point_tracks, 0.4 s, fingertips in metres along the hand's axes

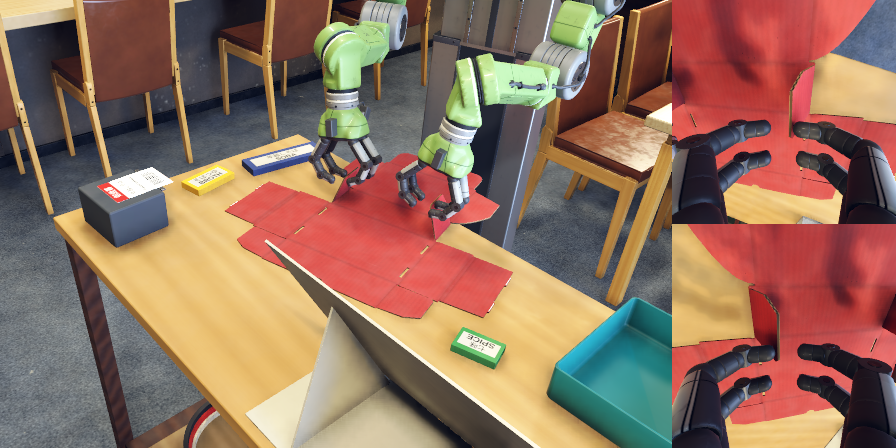R 19 -80 1215, 5 93 37, 85 16 -50, 21, tips 19 -16 129, 18 21 131, -18 21 131, -18 -21 130. L 162 -27 1142, -26 81 53, 81 48 -34, 21, tips 18 16 128, 18 -21 130, -18 -21 130, -18 21 131. Base. Camera 672, 4 -83 -56
0: (342.3, 121.0, 1.171)
1: (335.9, 180.6, 1.226)
2: (354.0, 183.2, 1.205)
3 thumb: (0.019, -0.016, 0.129)
4 index: (0.018, 0.021, 0.131)
5 middle: (-0.018, 0.021, 0.131)
6 ring: (-0.018, -0.021, 0.130)
10: (447.3, 151.2, 1.079)
11: (433.3, 213.5, 1.135)
12: (414.2, 202.9, 1.149)
13 thumb: (0.018, 0.016, 0.128)
14 index: (0.018, -0.021, 0.130)
15 middle: (-0.018, -0.021, 0.130)
16 ring: (-0.018, 0.021, 0.131)
base: (0.000, 0.000, 0.000)

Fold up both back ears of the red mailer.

0: (355.7, 139.4, 1.173)
1: (346.9, 197.8, 1.229)
2: (368.2, 201.4, 1.205)
3 thumb: (0.018, -0.023, 0.132)
10: (447.1, 150.5, 1.079)
11: (434.5, 213.7, 1.134)
12: (412.4, 201.4, 1.150)
13 thumb: (0.019, 0.023, 0.133)
15 middle: (-0.018, -0.021, 0.131)
